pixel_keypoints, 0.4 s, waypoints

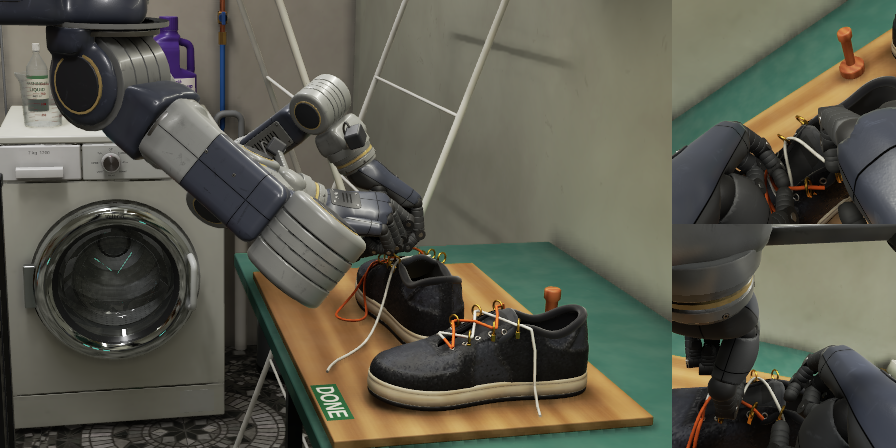R 67 40 1441, 37 71 60, 93 -34 -16, 10, tips 17 29 107, 18 65 108, 7 43 74, -10 41 66, -22 39 59. L 79 44 1497, -6 99 12, -97 -3 -23, 0, tips 17 -39 107, 19 -51 109, 6 -45 63, -10 -43 56, -22 -42 51. Base. Camera 526, 3 -97 -25

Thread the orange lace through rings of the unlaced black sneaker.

R513447506536550502559536501t500500500i500500500m500500500l500500500 L556426504545551494562552494t501491495i502510494m500500501r500500500l501501501 B500500500
